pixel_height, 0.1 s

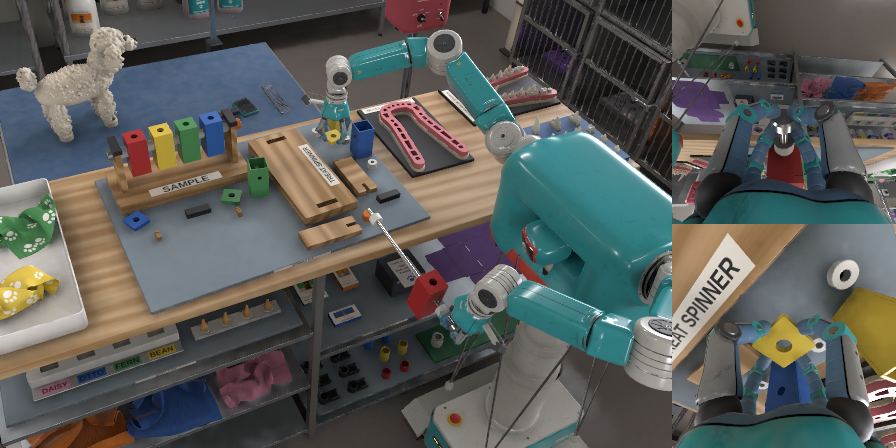R 58 1187 1632, -2 100 -1, 83 2 56, 43, tips 0 -28 122, 27 0 122, 0 29 122, -29 0 122. L 317 1134 891, -18 94 29, -27 24 -93, 16, tips 0 14 121, 14 0 122, 0 -15 122, -15 0 122. Base. Camera 1256, 4 69 73, 100 -6 0

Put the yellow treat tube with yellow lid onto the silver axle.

R333113125499490506485t500533479i455500466m500455467r545500467 L455327124501500501485t499476485i463492470m498539461r541495453 B500500500
